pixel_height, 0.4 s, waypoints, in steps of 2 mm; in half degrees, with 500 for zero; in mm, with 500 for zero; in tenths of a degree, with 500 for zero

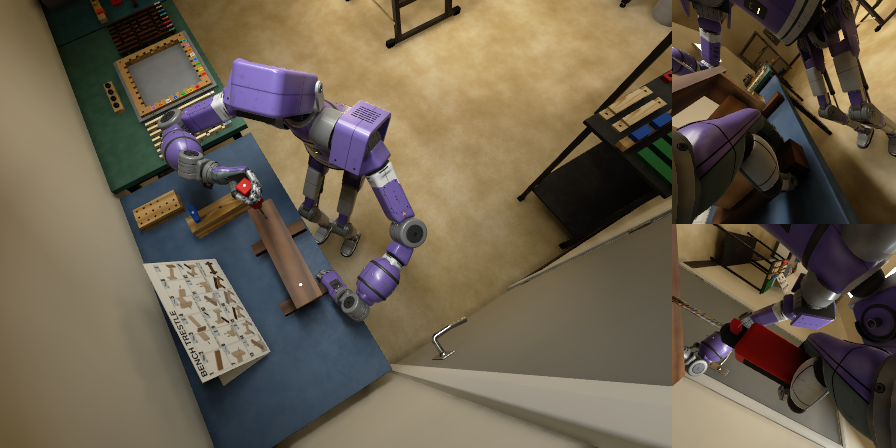R -285 882 416, 51 4 -86, 86 -4 51, 0, tips 12 41 120, 20 55 121, 3 48 122, -12 48 119. L -102 1289 265, -29 95 6, 48 20 -85, 38, tips 14 -20 124, 18 -73 125, 4 -74 125, -12 -75 121. Base. Camera 2111, -6 93 36, 100 6 0

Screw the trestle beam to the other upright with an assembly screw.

R253202611499501499500t509536478i500482493m503491496r500498499 L329284407501500499485t507450475i502532488m501518494r501508499 B500500500
